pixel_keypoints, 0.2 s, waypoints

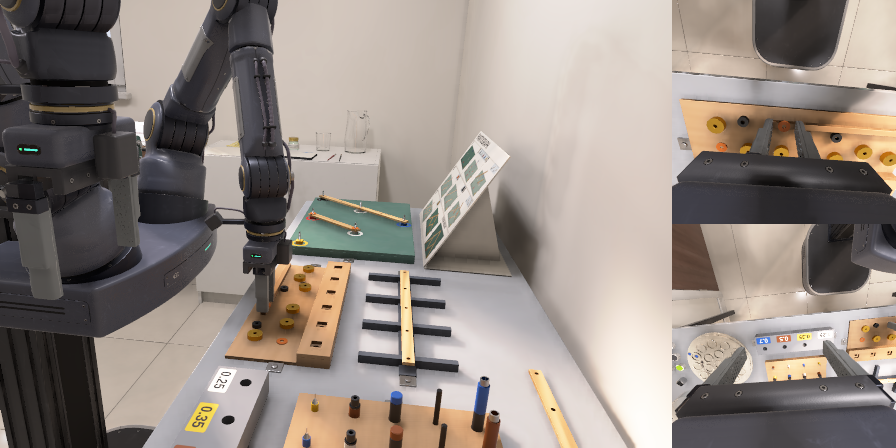R -223 29 443, -4 95 31, 13 -31 94, 110. L -126 135 865, -4 95 32, 12 -31 94, 31. Base. Camera 430, 4 -95 -31

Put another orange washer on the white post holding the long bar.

R241348500208591500295512500 L429517500431608484428615517 B500500500
